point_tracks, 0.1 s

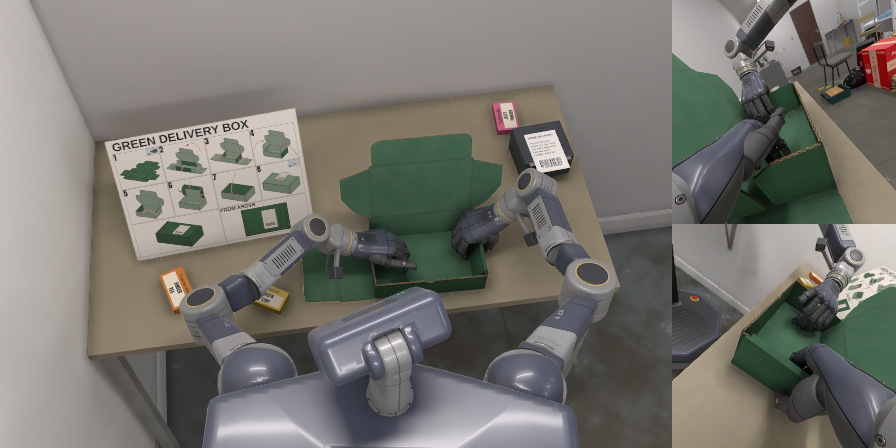R 320 64 1983, 6 55 83, -99 12 -1, 20, tips 16 36 122, 21 70 125, 4 72 124, -12 74 121, -28 72 109. L 130 107 1970, 39 58 71, -91 37 19, 0, tips 56 -102 75, 21 -67 125, 4 -63 125, -13 -68 122, -33 -67 109. Base. Camera 2539, -5 -54 -84
0: (479.8, 222.0, 1.883)
1: (484.2, 250.0, 1.983)
2: (466.8, 252.1, 1.983)
3: (0.016, 0.036, 0.122)
4: (0.021, 0.070, 0.125)
5: (0.004, 0.072, 0.124)
6: (-0.012, 0.074, 0.121)
7: (-0.028, 0.072, 0.109)
10: (373.5, 240.1, 1.885)
11: (388.4, 271.9, 1.972)
12: (396.6, 268.8, 1.968)
13: (0.056, -0.102, 0.075)
14: (0.021, -0.067, 0.125)
15: (0.004, -0.063, 0.125)
16: (-0.013, -0.068, 0.122)
17: (-0.033, -0.067, 0.109)
base: (0.000, 0.000, 0.000)

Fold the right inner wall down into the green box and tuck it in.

0: (479.8, 222.0, 1.882)
1: (480.2, 250.5, 1.982)
2: (470.6, 251.7, 1.982)
3: (0.017, 0.049, 0.118)
4: (0.020, 0.058, 0.123)
5: (0.004, 0.069, 0.124)
6: (-0.012, 0.073, 0.121)
7: (-0.027, 0.070, 0.109)
10: (373.9, 240.7, 1.887)
11: (388.4, 272.8, 1.974)
12: (396.5, 269.7, 1.971)
13: (0.056, -0.103, 0.075)
15: (0.001, -0.071, 0.129)
